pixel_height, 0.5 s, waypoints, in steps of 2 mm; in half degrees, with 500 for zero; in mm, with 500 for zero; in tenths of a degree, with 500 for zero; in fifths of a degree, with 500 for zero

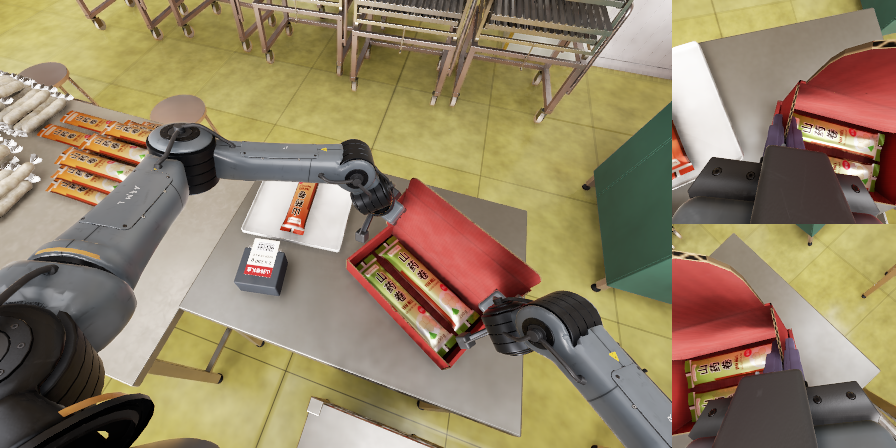R 372 669 174, 45 82 35, 60 1 -80, 6. L 147 670 433, 37 86 35, 71 -1 -70, 7. Base. Head 43 60. Camera 1669, 0 86 51, 100 0 0

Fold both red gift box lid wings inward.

R482328477513499487499 L375230477515501481499 B500500500
